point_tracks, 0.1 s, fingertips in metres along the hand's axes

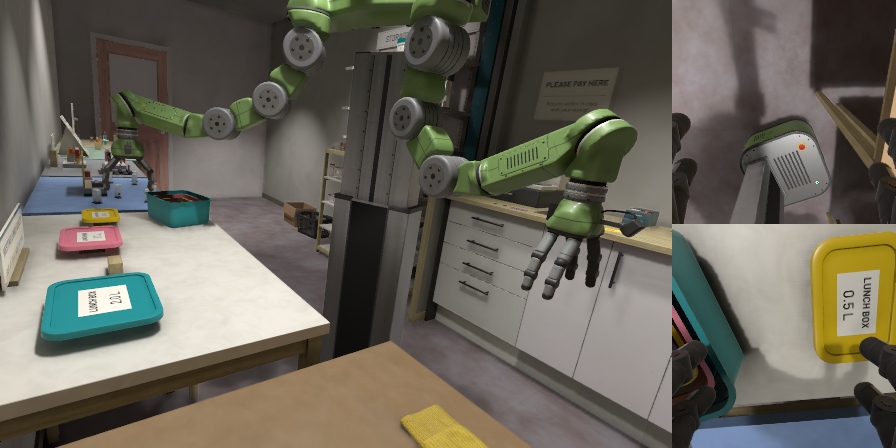R -674 -125 1191, -10 97 24, -86 3 -51, 107, tips 19 -62 147, 18 61 147, -18 61 147, -18 -61 147. L 403 104 656, -11 96 24, -84 4 -53, 126, tips 18 74 147, 18 -74 147, -18 -74 147, -18 74 147. Base. Camera 357, 10 -96 -24
0: (127.0, 147.2, 1.162)
1: (150.1, 184.9, 1.223)
2: (105.2, 184.1, 1.159)
3 thumb: (0.019, -0.062, 0.147)
4 index: (0.018, 0.061, 0.147)
5 middle: (-0.018, 0.061, 0.147)
6 ring: (-0.018, -0.061, 0.147)
10: (577.2, 216.3, 0.627)
11: (537.1, 286.4, 0.617)
12: (579.2, 276.1, 0.695)
13 thumb: (0.018, 0.074, 0.147)
14 index: (0.018, -0.074, 0.147)
15 middle: (-0.018, -0.074, 0.147)
16 ring: (-0.018, 0.074, 0.147)
base: (0.000, 0.000, 0.000)

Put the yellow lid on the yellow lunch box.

0: (125.4, 147.7, 1.159)
1: (148.8, 185.5, 1.220)
2: (103.7, 184.9, 1.155)
3 thumb: (0.019, -0.061, 0.147)
10: (576.9, 217.2, 0.623)
11: (536.6, 287.8, 0.614)
12: (579.0, 277.1, 0.692)
base: (0.030, -0.003, 0.049)
